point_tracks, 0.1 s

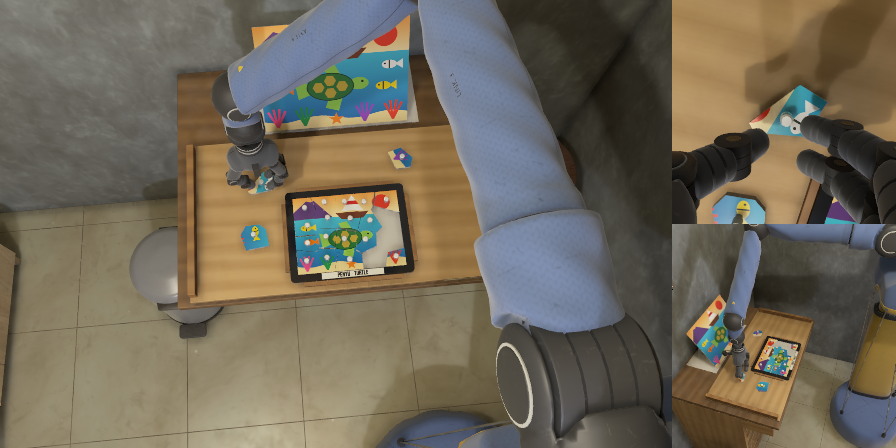R -179 -102 1408, 0 35 94, 96 -25 9, 23, tips 0 -23 177, 15 22 178, -15 21 178. Base. Camera 1348, 0 -35 -94
0: (252.3, 156.2, 1.296)
1: (250.1, 181.8, 1.406)
2: (267.7, 177.4, 1.410)
3: (0.000, -0.023, 0.177)
4: (0.015, 0.022, 0.178)
5: (-0.015, 0.021, 0.178)
base: (0.000, 0.000, 0.000)

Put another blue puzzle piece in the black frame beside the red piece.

0: (252.4, 156.6, 1.299)
1: (250.4, 181.9, 1.409)
2: (267.4, 177.7, 1.413)
3: (0.000, -0.021, 0.177)
4: (0.015, 0.020, 0.178)
5: (-0.015, 0.020, 0.178)
